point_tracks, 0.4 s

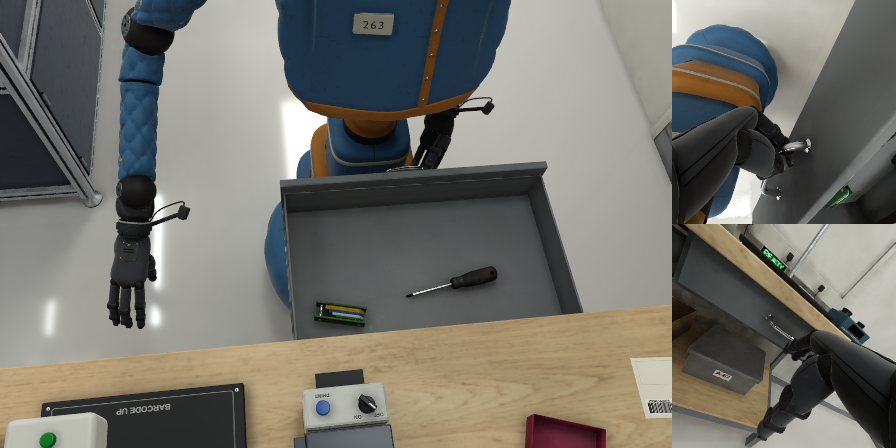R -386 149 1208, -7 73 68, -7 68 -73, 96, tips 17 -13 122, 29 106 123, 6 107 124, -18 107 121. L 203 -116 1367, -43 85 -30, -1 -34 -94, 0, tips 16 -41 123, 24 -53 124, 6 -51 124, -14 -59 122. Camera 1208, 5 -45 -89
0: (133.1, 256.0, 1.127)
1: (151.1, 275.9, 1.251)
2: (133.4, 320.4, 1.166)
3: (0.017, -0.013, 0.122)
4: (0.029, 0.106, 0.123)
5: (0.006, 0.107, 0.124)
6: (-0.018, 0.107, 0.121)
10: (444.3, 129.1, 1.403)
11: (424.9, 169.8, 1.358)
12: (423.8, 173.5, 1.377)
13: (0.016, -0.041, 0.123)
14: (0.024, -0.053, 0.124)
15: (0.006, -0.051, 0.124)
16: (-0.014, -0.059, 0.122)

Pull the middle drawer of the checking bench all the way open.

0: (133.1, 255.9, 1.127)
1: (151.1, 275.8, 1.251)
2: (133.4, 320.3, 1.166)
4: (0.029, 0.106, 0.124)
5: (0.006, 0.108, 0.124)
10: (445.8, 126.6, 1.409)
11: (427.2, 164.4, 1.350)
12: (424.4, 173.4, 1.396)
13: (0.017, -0.020, 0.122)
14: (0.025, -0.071, 0.124)
15: (0.006, -0.072, 0.124)
16: (-0.015, -0.069, 0.121)
